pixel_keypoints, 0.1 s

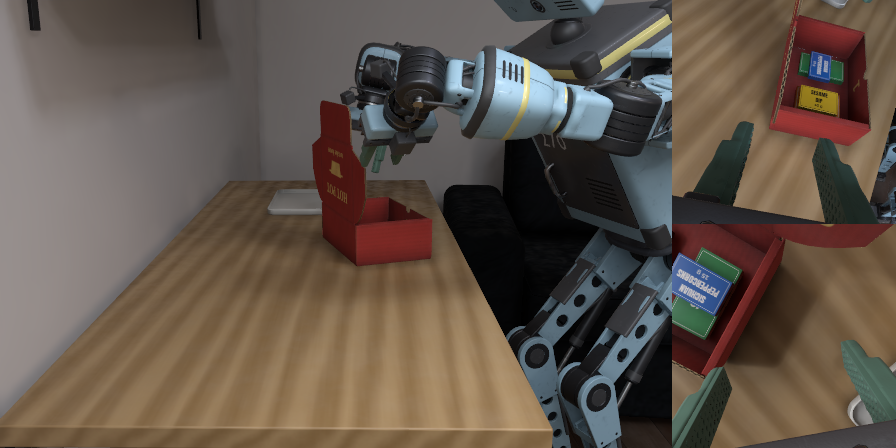R 50 -136 1597, -22 97 7, -86 -23 46, 82. L 75 -112 1187, -22 45 87, 95 -9 29, 45. Base. Camera 404, -1 -97 -24

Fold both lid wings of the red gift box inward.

R523321525533401521492391508 L565337500 B500500500
